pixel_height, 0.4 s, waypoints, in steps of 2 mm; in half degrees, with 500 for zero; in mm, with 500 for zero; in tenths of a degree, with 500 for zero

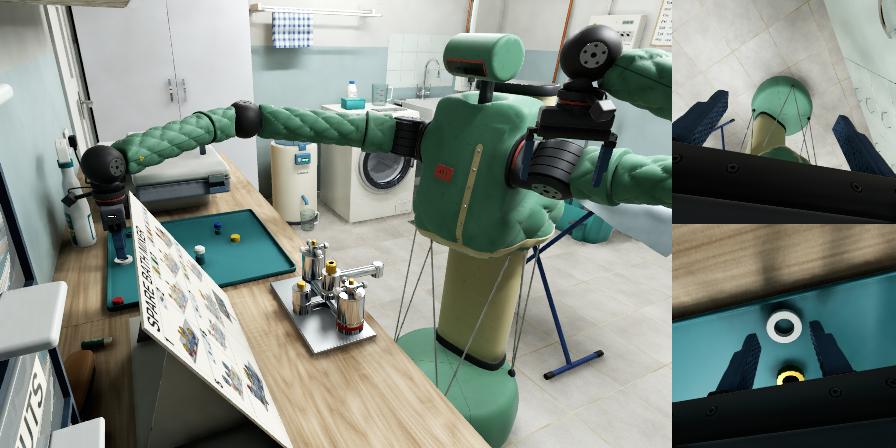R -511 483 912, 0 100 0, -44 0 90, 52. L 415 227 743, 0 100 1, -96 0 29, 110. Base. Camera 1384, 1 41 91, 100 -2 0

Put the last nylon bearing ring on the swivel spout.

R122256439 L559175578500500500500 B500500500
